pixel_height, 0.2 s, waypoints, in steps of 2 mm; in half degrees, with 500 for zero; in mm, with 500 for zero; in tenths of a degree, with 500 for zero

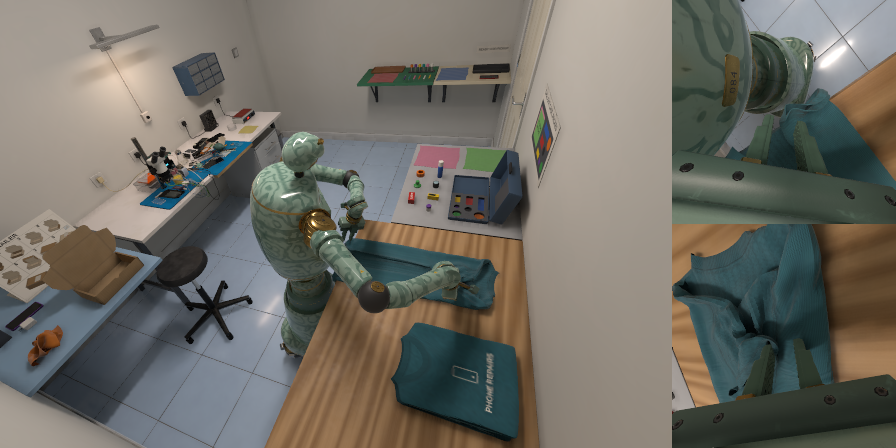R 315 1042 709, 32 89 31, -29 41 -86, 24. L -91 1016 1025, -32 95 3, 91 30 28, 26. Base. Camera 1884, -9 67 74, 99 14 0

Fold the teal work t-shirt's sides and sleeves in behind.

R453285433 L346237434 B500500500
